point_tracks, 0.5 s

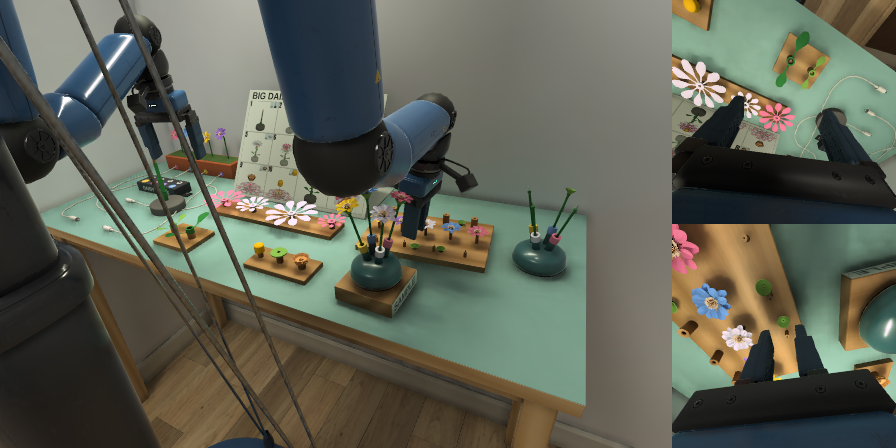R 154 7 777, -3 84 54, -56 43 -71, 29. L -335 -152 830, 9 82 57, -98 -4 21, 94. Base. Camera 455, -7 -87 -48
0: (421.7, 171.3, 0.713)
1: (417.8, 221.4, 0.794)
2: (407.5, 232.2, 0.760)
10: (156.9, 93.9, 0.762)
11: (152.9, 151.0, 0.842)
12: (201.0, 151.0, 0.818)
base: (0.000, 0.000, 0.000)

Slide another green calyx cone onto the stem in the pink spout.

0: (420.9, 182.5, 0.722)
1: (417.1, 230.8, 0.804)
2: (406.8, 242.0, 0.769)
10: (156.7, 93.9, 0.762)
11: (152.7, 151.0, 0.842)
12: (200.8, 150.9, 0.818)
